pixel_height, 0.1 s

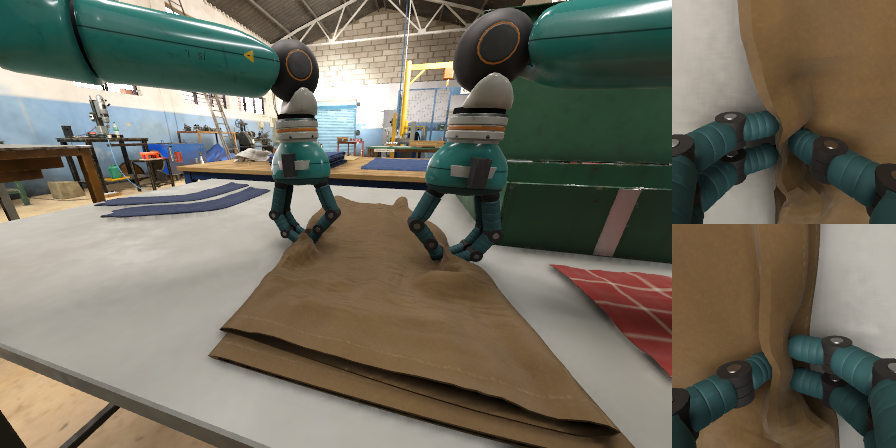R 154 153 300, -3 100 1, 99 4 -14, 7, tips 0 -14 141, 12 10 142, -12 10 141. L -48 154 365, 5 100 -2, 95 -5 -30, 5, tips 0 11 140, 12 -10 141, -12 -11 142. Base. Head 0 20. Camera 170, 0 34 94, 100 0 0

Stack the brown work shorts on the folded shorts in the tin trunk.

R446254016500500499493t500512496i500494500m500494500 L306235016500500500495t500489497i500506500m500506500 B500500500 E500500
